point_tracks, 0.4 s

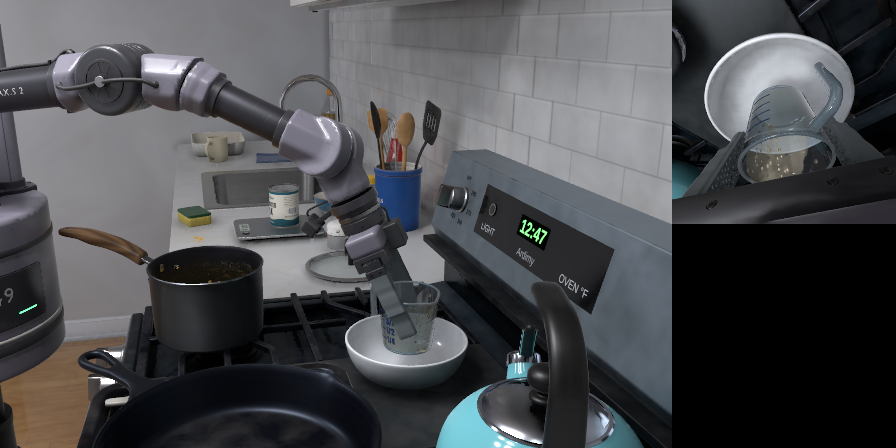R 104 130 969, 44 88 16, 20 -27 94, 86. Camera 1424, -1 -96 -28
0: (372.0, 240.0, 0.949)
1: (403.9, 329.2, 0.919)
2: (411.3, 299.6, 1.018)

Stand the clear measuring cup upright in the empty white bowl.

0: (372.1, 244.1, 0.950)
1: (404.3, 331.9, 0.925)
2: (411.0, 304.6, 1.015)
